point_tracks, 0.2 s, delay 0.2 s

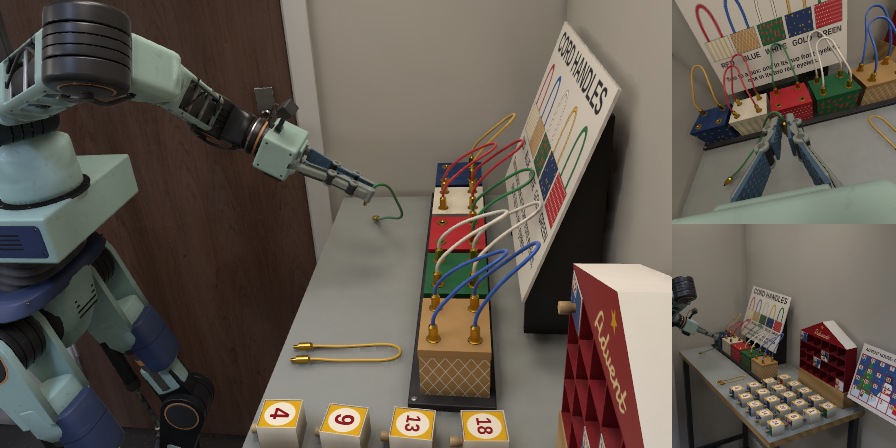R 45 -61 1034, 90 43 6, -18 48 -86, 10. Base. Camera 584, -11 -89 -45
0: (297.7, 156.1, 1.028)
1: (362.9, 183.4, 1.048)
2: (360.4, 191.1, 1.021)
base: (0.000, 0.000, 0.000)

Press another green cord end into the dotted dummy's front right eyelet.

0: (339.1, 187.2, 0.993)
1: (413.0, 195.2, 0.986)
2: (412.1, 200.7, 0.969)
